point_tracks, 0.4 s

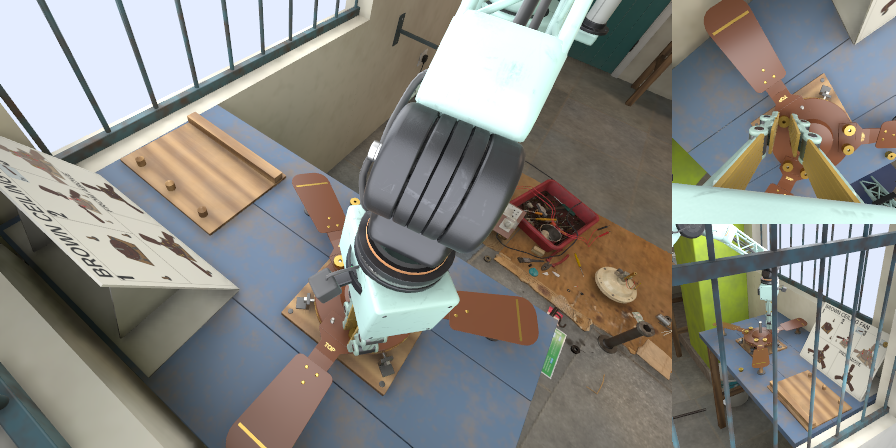R 33 162 522, -12 58 81, -19 -81 55, 21. Camera 610, 12 -58 -81
0: (373.5, 298.5, 0.425)
1: (359.9, 343.9, 0.511)
2: (353.8, 317.1, 0.533)

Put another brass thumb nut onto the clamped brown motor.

0: (372.8, 299.7, 0.429)
1: (357.8, 337.6, 0.520)
2: (354.8, 324.6, 0.531)
